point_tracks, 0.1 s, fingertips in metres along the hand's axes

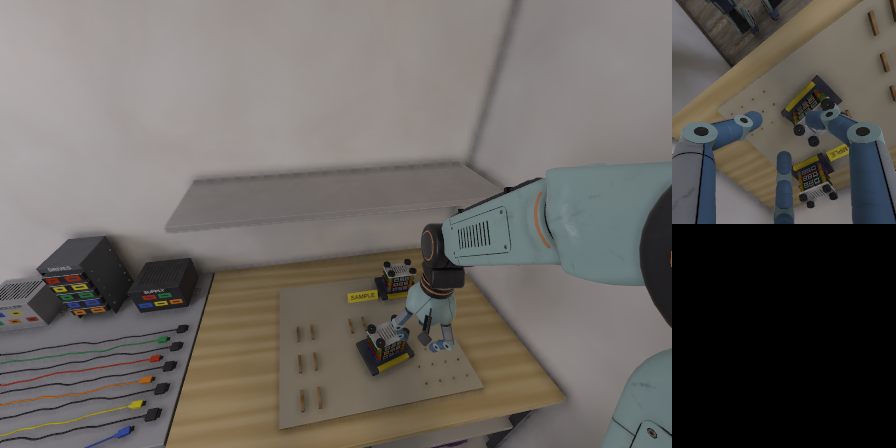R 185 239 575, 0 82 58, -58 -47 66, 53, tips 0 -35 146, 30 17 146, -30 18 147. Base. Camera 734, 0 -83 -56
0: (431.5, 296.6, 0.505)
1: (433.4, 345.6, 0.551)
2: (406.8, 320.5, 0.599)
3 thumb: (0.000, -0.035, 0.146)
4 index: (0.030, 0.017, 0.146)
5 middle: (-0.030, 0.018, 0.147)
base: (0.000, 0.000, 0.000)

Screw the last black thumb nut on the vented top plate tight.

0: (433.7, 298.2, 0.494)
1: (435.9, 348.6, 0.538)
2: (408.3, 322.7, 0.587)
5 middle: (-0.030, 0.018, 0.146)
